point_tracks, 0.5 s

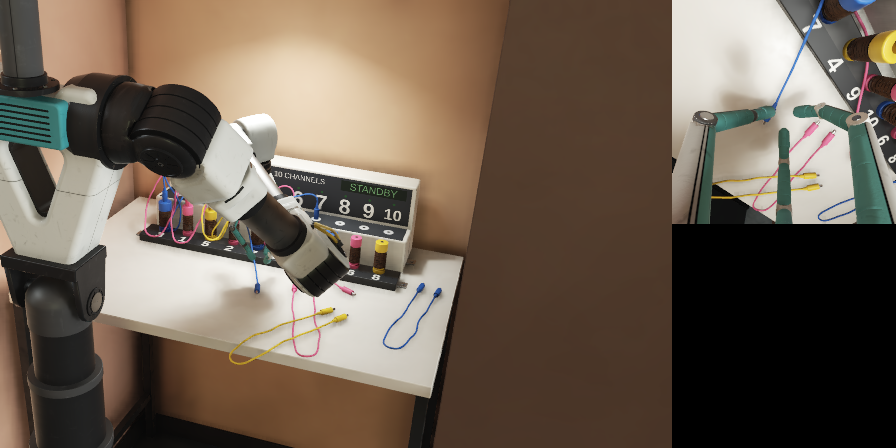R -169 71 1662, 0 89 45, 100 -4 8, 26, tips 0 -20 199, 17 10 199, -17 10 200. Base. Camera 864, 8 -90 -43
0: (258.3, 206.7, 1.608)
1: (250.5, 254.8, 1.660)
2: (271.0, 254.0, 1.664)
3: (0.000, -0.020, 0.199)
4: (0.017, 0.010, 0.199)
5: (-0.017, 0.010, 0.200)
base: (0.000, 0.000, 0.000)

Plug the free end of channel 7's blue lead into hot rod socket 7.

0: (261.7, 223.1, 1.643)
1: (248.5, 274.5, 1.660)
2: (268.9, 275.2, 1.667)
4: (0.017, 0.010, 0.200)
